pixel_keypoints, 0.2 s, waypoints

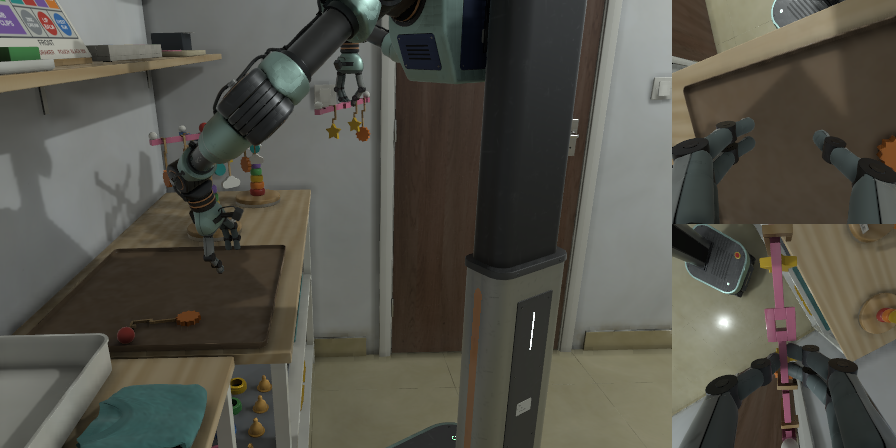R 45 -393 1677, 2 94 33, -87 -15 47, 2, tips 0 -10 145, 12 9 146, -12 9 146. L -261 75 1238, 20 79 58, -21 61 -76, 64, tips 0 41 145, 12 -40 146, -12 -40 147. Base. Camera 1390, -2 -94 -33

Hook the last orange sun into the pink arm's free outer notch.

R513258500515316501511316498t500523488i500479489m500481491 L360500470368586455379551469t500500500i500500500m500500500 B500500500
